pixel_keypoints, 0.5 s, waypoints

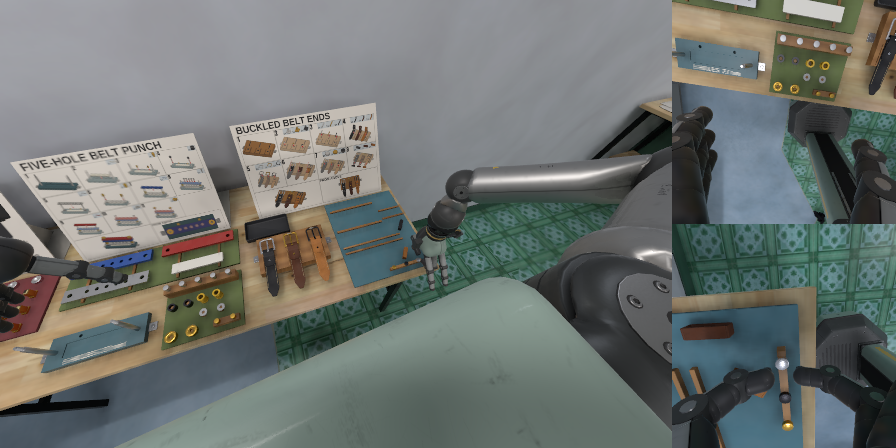R 279 114 744, 0 60 80, 31 76 -57, 15, tips 0 -17 129, 23 103 129, 0 16 131, -23 103 129. L -443 113 362, 0 59 81, 93 -30 22, 126, tips 0 76 145, 23 -74 147, 0 -74 147, -23 -74 147. Base. Head -22 54. Camera 707, 0 -59 -81

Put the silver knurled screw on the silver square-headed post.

R592524519579548513583557521t500500500i500500500m500500500r500500500 L135551500 B500500500 E501500
